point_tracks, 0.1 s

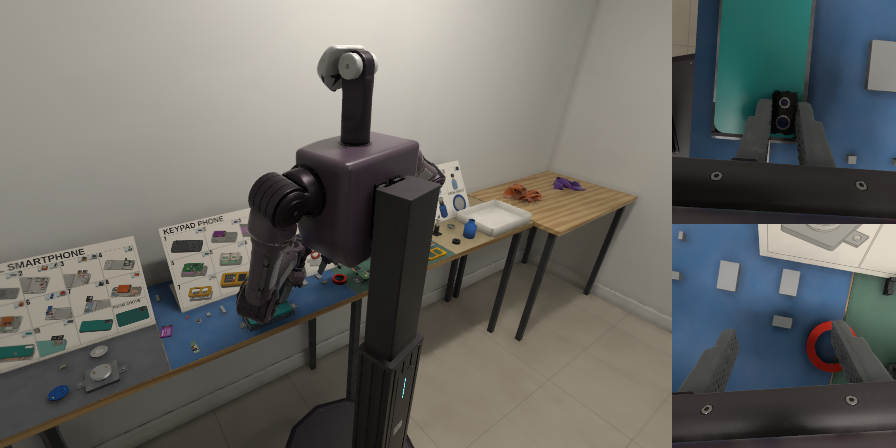R -29 163 1407, -33 69 65, 66 -33 68, 75. L -195 263 1302, -37 91 19, -56 -38 74, 19. Base. Camera 1667, 2 -89 -45
0: (337.7, 245.3, 1.329)
1: (318.8, 270.7, 1.375)
2: (335.6, 260.6, 1.440)
10: (291.9, 267.1, 1.279)
11: (277.7, 294.1, 1.317)
12: (282.6, 300.0, 1.288)
base: (0.000, 0.000, 0.000)

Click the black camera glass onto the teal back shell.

0: (337.6, 245.2, 1.329)
1: (318.7, 270.6, 1.375)
2: (335.5, 260.6, 1.440)
10: (291.7, 266.9, 1.278)
11: (277.6, 294.1, 1.315)
12: (282.2, 299.6, 1.288)
